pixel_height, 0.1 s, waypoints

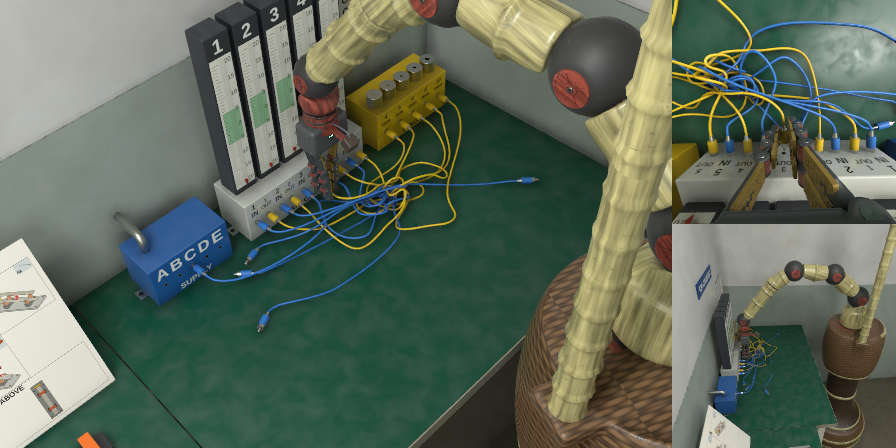R -88 1118 1122, 0 100 1, -72 0 -70, 12. Base. Camera 1186, -5 74 67, 100 6 0

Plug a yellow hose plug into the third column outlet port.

R327187057501499501488 B500500500
